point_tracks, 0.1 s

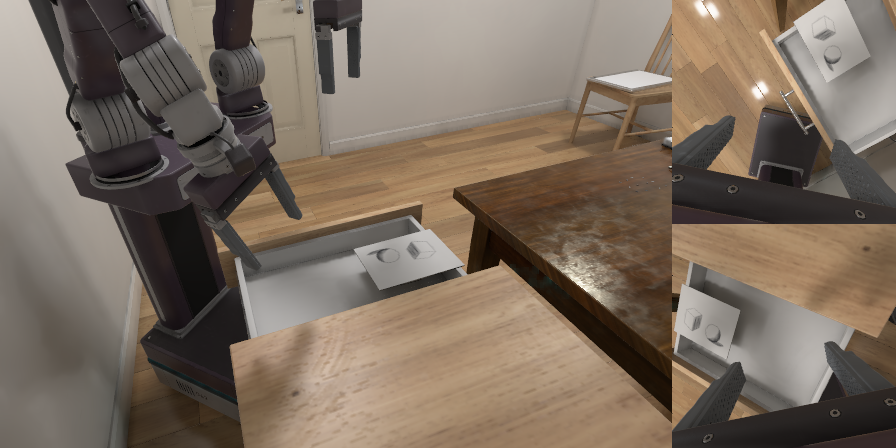R -95 17 598, 34 67 66, -54 71 -45, 92. L 12 -292 799, 5 82 56, -44 53 -73, 110. Camera 594, -5 -83 -56
0: (231.2, 174.5, 0.519)
1: (293.6, 208.6, 0.623)
2: (247.9, 262.7, 0.573)
10: (338.0, 10.6, 0.731)
11: (326.2, 86.7, 0.752)
12: (353.9, 69.8, 0.846)

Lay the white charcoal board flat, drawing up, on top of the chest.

0: (240.1, 181.5, 0.547)
1: (306.6, 205.0, 0.643)
2: (267.2, 258.5, 0.611)
10: (338.0, 10.6, 0.732)
11: (326.2, 86.7, 0.752)
12: (353.9, 69.9, 0.846)
